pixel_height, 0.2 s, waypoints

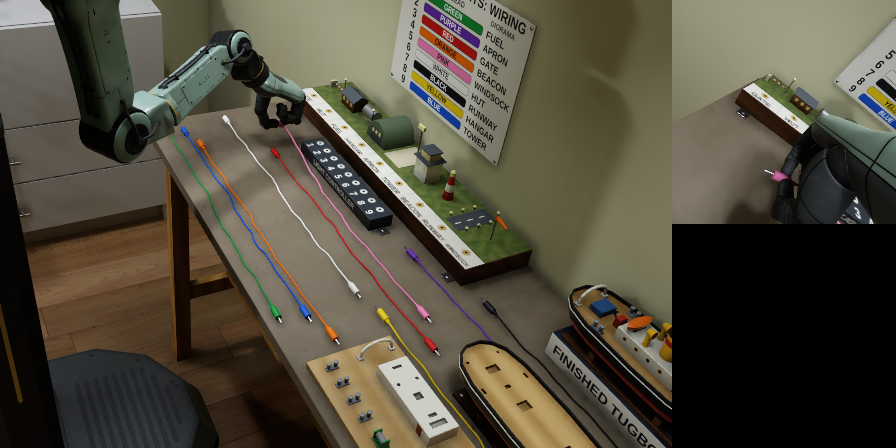R -39 884 1516, 4 100 1, 89 -4 46, 0, tips 21 44 127, 25 67 130, 8 52 78, -14 50 71. Base. Camera 916, 6 60 79, 99 -10 0

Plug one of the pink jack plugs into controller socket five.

R284113076493496496500t504516492i503485490m500501499r500501498 B500500500
